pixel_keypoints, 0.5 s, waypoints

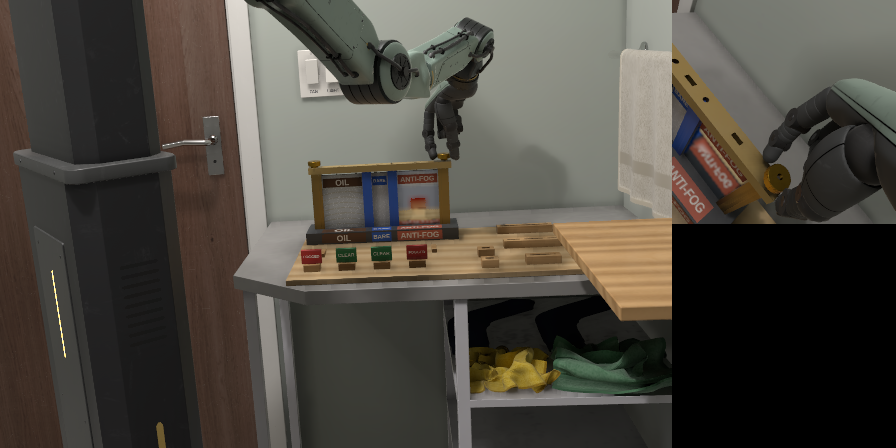R 232 -157 1697, 8 97 23, -25 -20 95, 9, tips 4 36 149, 37 74 150, 8 54 84, -13 50 75. Base. Camera 444, -7 -97 -23

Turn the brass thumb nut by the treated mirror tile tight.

R603306500607391502604389498t513514499i495484496m500500499r500500500 B500500500
